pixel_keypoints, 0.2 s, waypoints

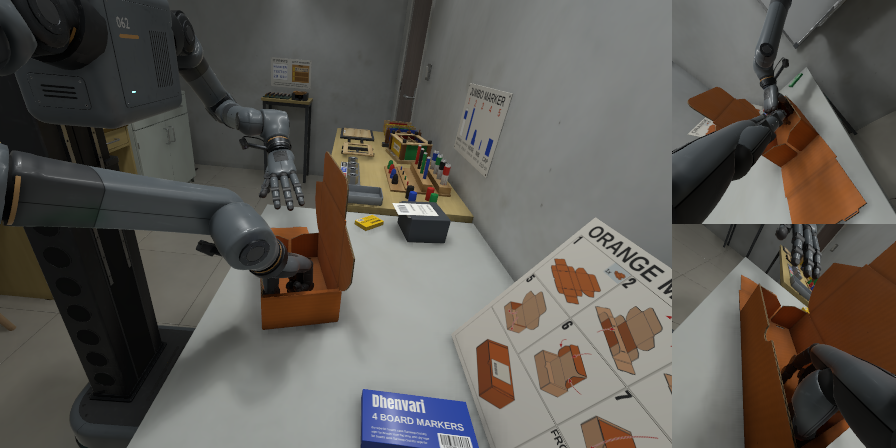R -92 149 622, 1 90 43, 46 -39 80, 24, tips 17 18 123, 26 74 125, 6 44 75, -13 40 66. L -138 -52 829, 9 94 33, -25 -30 92, 29, tips 60 -102 74, 33 -142 97, 6 -153 101, -22 -144 97. Base. Camera 1249, 8 -88 -47

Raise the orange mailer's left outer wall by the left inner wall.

R447540509444633500459609511t500500500i502519501m500500499r500500500 L440393511446459514447466524t496499500i500500500m500501501r500500501 B500500501
